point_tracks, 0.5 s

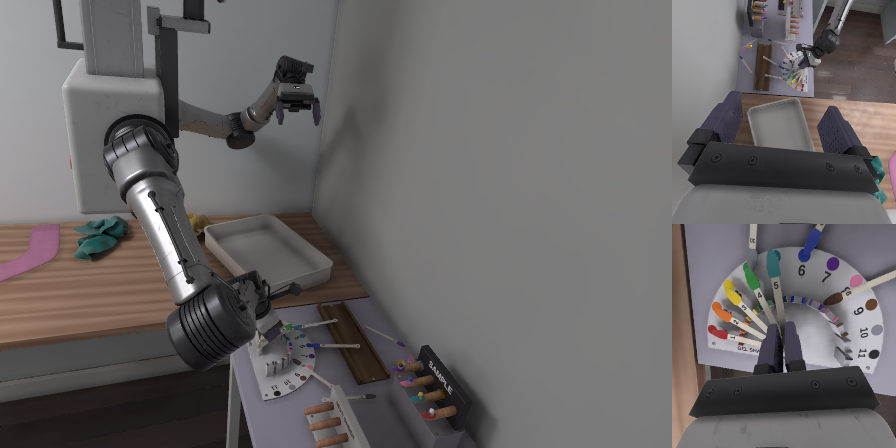R -161 269 1101, 22 71 67, 62 43 -66, 7. L -103 -299 1251, 17 90 -39, -95 5 -31, 94. Base. Camera 1614, 14 -88 -45
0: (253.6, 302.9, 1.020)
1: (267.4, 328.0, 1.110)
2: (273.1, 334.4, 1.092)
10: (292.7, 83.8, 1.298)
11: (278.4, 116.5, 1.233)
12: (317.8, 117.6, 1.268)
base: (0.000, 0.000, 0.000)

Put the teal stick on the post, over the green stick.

0: (253.2, 307.3, 1.026)
1: (267.6, 332.7, 1.113)
2: (271.8, 337.5, 1.100)
10: (292.7, 83.7, 1.298)
11: (278.4, 116.4, 1.233)
12: (317.8, 117.5, 1.268)
